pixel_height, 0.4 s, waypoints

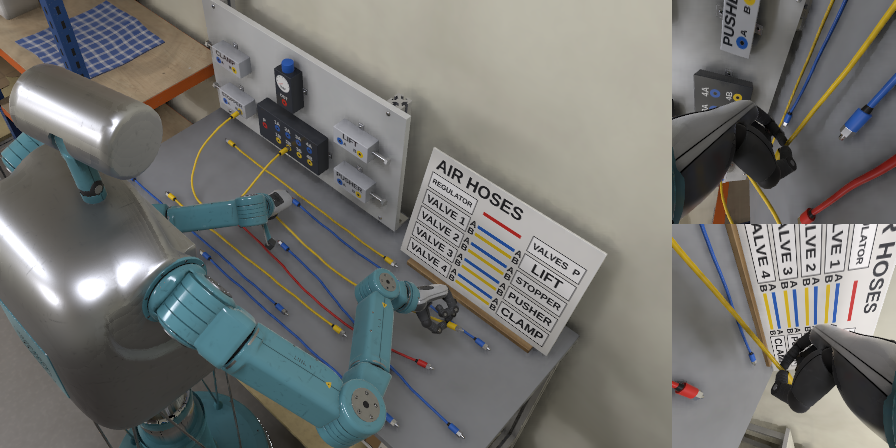R 241 1224 731, 52 76 -40, 66 -6 75, 0, tips 17 37 106, 19 54 108, 7 45 63. L -168 1299 1113, -30 88 37, -70 6 -71, 0, tips 17 -37 106, 19 -53 108, 7 -45 63. Base. Camera 1337, 0 77 64, 100 0 0

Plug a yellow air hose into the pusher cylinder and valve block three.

R425288158506467507500t500504498i501495497m500500500 L265193117499527509500t501493497i501506496m500500500 B500500500
